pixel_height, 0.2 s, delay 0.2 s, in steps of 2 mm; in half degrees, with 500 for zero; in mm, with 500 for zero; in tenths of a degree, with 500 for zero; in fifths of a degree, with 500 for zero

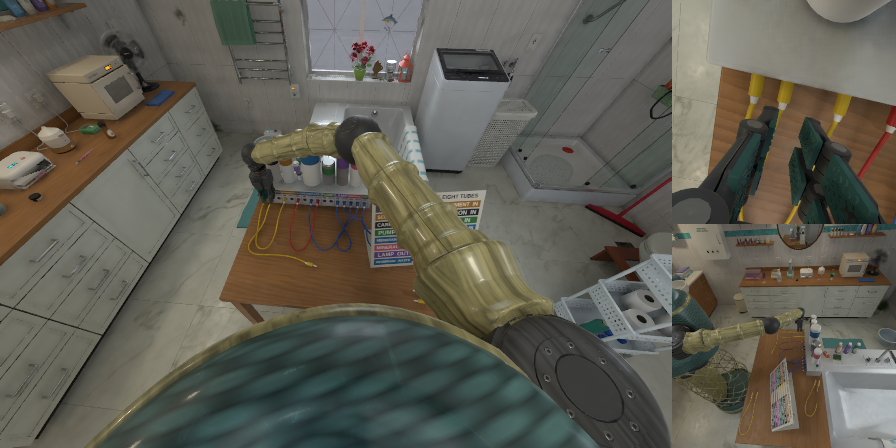R -309 763 753, 0 100 3, 99 0 -15, 23. Base. Head -18 52. Camera 1661, 0 79 62, 100 0 0

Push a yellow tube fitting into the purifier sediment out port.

R272202453499532501504 B500500500
